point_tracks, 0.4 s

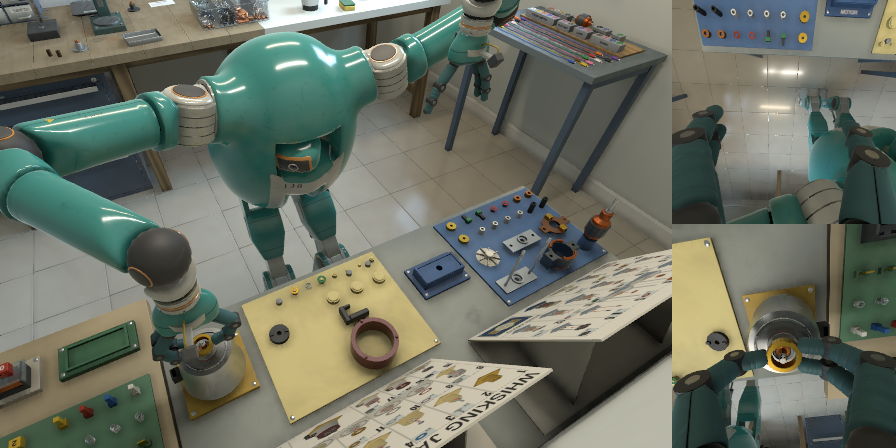R -219 202 643, -2 69 72, -92 26 -28, 28, tips 0 -24 129, 12 21 131, -12 21 131. L 268 -277 872, -1 69 73, -89 32 -32, 126, tips 0 75 145, 12 -74 147, -12 -74 147. Base. Camera 709, 1 -69 -72
0: (183.3, 306.7, 0.557)
1: (216.7, 340.7, 0.650)
2: (187.1, 351.0, 0.637)
3: (0.000, -0.024, 0.129)
4: (0.012, 0.021, 0.131)
5: (-0.012, 0.021, 0.131)
10: (469.2, 43.8, 0.784)
11: (428.5, 106.2, 0.848)
12: (480.3, 91.7, 0.895)
13: (0.000, 0.075, 0.145)
14: (0.012, -0.074, 0.147)
15: (-0.012, -0.074, 0.147)
base: (0.000, 0.000, 0.000)

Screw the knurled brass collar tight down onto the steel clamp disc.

0: (184.5, 308.9, 0.561)
1: (213.0, 344.0, 0.652)
2: (192.7, 351.1, 0.643)
3: (0.000, -0.020, 0.128)
4: (0.012, 0.017, 0.129)
5: (-0.012, 0.017, 0.129)
